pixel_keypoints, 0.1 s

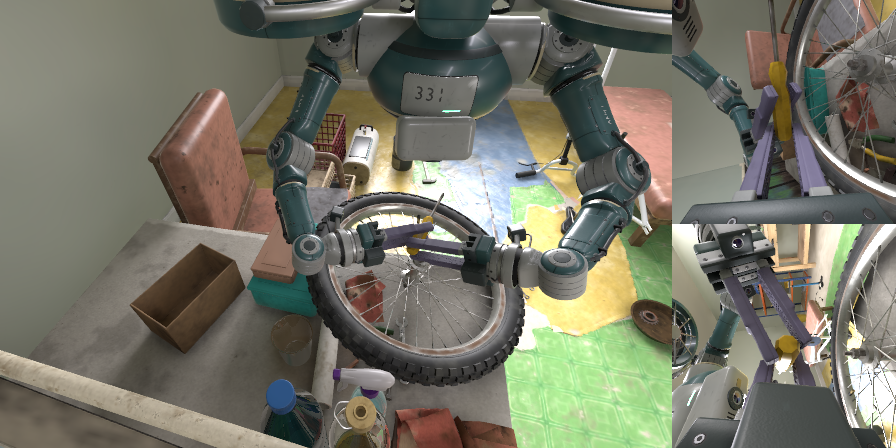R 169 16 662, 95 -17 25, -11 57 81, 21. L 147 46 633, -77 -11 63, 36 74 57, 22. Camera 718, -4 -71 -70

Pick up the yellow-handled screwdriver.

R528527499587505513585514486 L645552499582551504574521495
